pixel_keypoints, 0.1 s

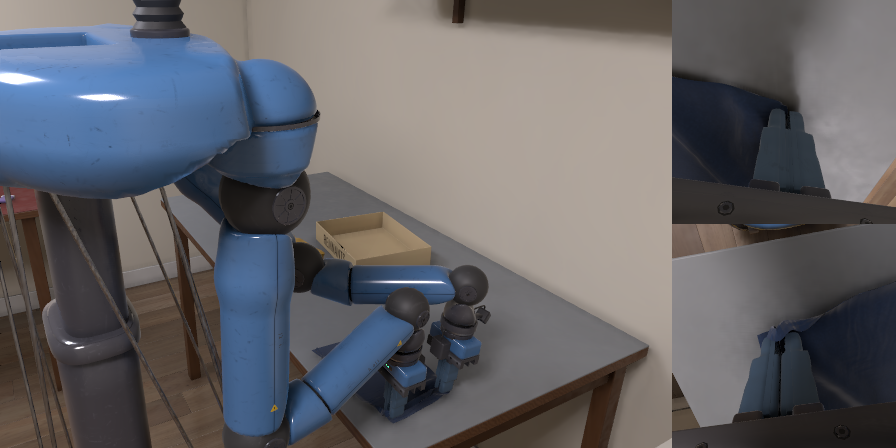R 109 344 1092, -6 89 45, -52 -41 75, 6. L 215 318 1159, -12 92 37, 53 38 -76, 2. Base. Camera 1553, 1 -92 -38

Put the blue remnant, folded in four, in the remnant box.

R564698496566787487551761504 L618660500609740502604733498 B500500500
